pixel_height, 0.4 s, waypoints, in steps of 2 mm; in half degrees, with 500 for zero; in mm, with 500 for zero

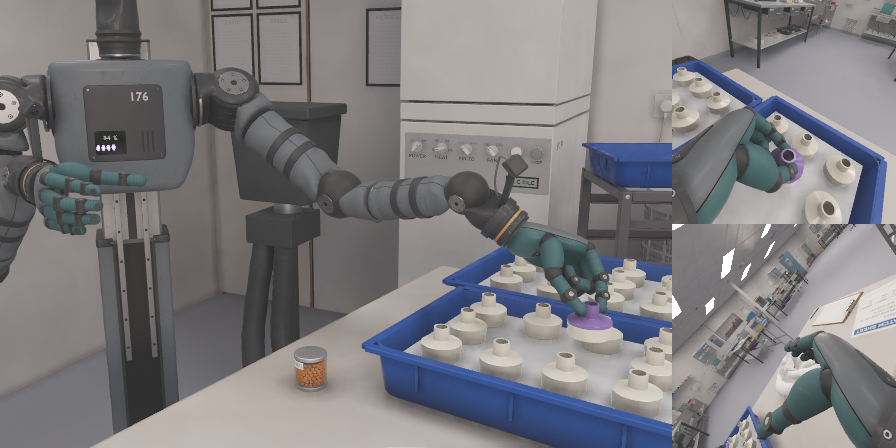R -276 158 862, 98 5 -18, -18 -2 -98, 96, tips 15 -12 123, 21 106 124, 4 106 125, -13 107 122, -28 104 102. L 329 317 865, 21 71 -67, -95 0 -30, 7, tips 15 -31 124, 16 -62 125, 7 -45 63, -10 -43 56, -22 -41 50. Camera 1200, 0 23 97, 100 1 0

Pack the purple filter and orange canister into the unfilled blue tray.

R115187521500500500500 L586329424499500500493t502483494i502517494m500500500r500501500l500500500
